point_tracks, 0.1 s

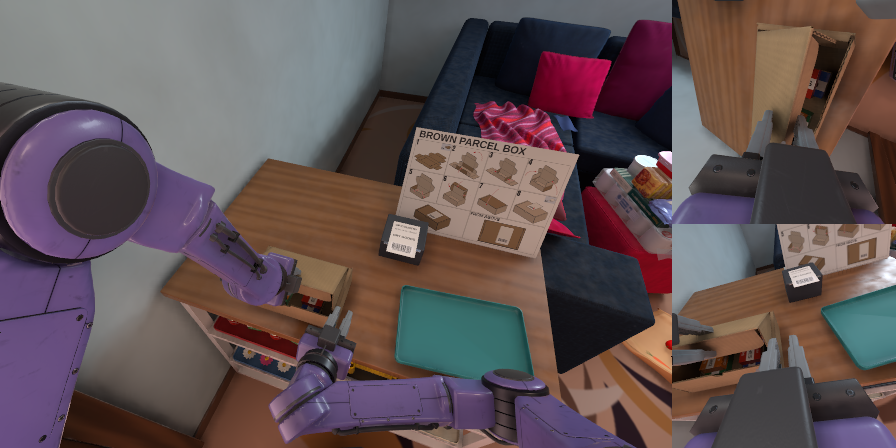R 12 195 633, 31 -38 87, 93 29 -21, 16. L -102 129 694, 16 20 97, -27 95 -15, 32. Base. Head -2 48. Camera 1529, 0 -67 -74
0: (320.5, 360.7, 0.528)
1: (332.8, 313.1, 0.636)
2: (349.0, 319.1, 0.629)
10: (271.3, 277.8, 0.578)
11: (287.1, 290.3, 0.690)
12: (293.7, 268.0, 0.698)
base: (0.000, 0.000, 0.000)
head: (-0.043, 0.841)

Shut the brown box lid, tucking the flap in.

0: (320.4, 360.6, 0.529)
1: (332.8, 312.9, 0.637)
2: (348.9, 318.9, 0.629)
10: (267.7, 295.2, 0.584)
11: (286.8, 296.8, 0.701)
12: (292.0, 276.0, 0.701)
head: (-0.045, 0.840)
